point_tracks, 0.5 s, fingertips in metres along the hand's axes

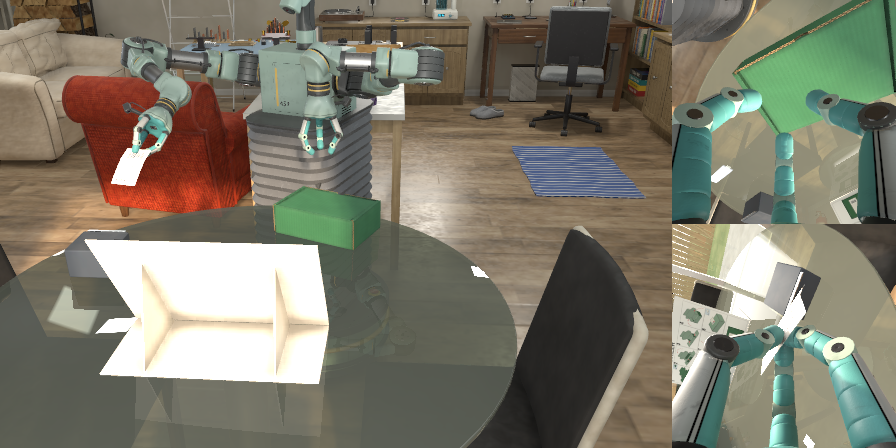R -539 -198 1752, -31 79 -53, 20 60 78, 0, tips 0 -8 146, 5 4 146, -6 4 146. L -42 -210 1772, 2 91 42, 90 16 -40, 44, tips 0 30 147, 26 -15 147, -26 -15 146. Base. Camera 762, -2 -91 -41
0: (156.8, 119.0, 1.815)
1: (135.2, 147.7, 1.744)
2: (138.5, 152.8, 1.760)
3 thumb: (0.000, -0.008, 0.146)
4 index: (0.005, 0.004, 0.146)
5 middle: (-0.006, 0.004, 0.146)
10: (318.5, 103.7, 1.722)
11: (330.4, 148.0, 1.759)
12: (309.6, 145.3, 1.785)
13 thumb: (0.000, 0.030, 0.147)
14 index: (0.026, -0.015, 0.147)
15 middle: (-0.026, -0.015, 0.146)
base: (0.000, 0.000, 0.000)

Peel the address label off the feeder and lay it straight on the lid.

0: (169.8, 111.9, 1.857)
1: (146.8, 140.4, 1.793)
2: (150.2, 145.2, 1.808)
3 thumb: (0.000, 0.001, 0.141)
4 index: (-0.007, -0.003, 0.139)
5 middle: (0.006, -0.003, 0.139)
10: (318.5, 103.6, 1.722)
11: (327.9, 149.1, 1.751)
12: (311.7, 144.3, 1.792)
14 index: (0.027, -0.016, 0.147)
15 middle: (-0.026, -0.014, 0.146)
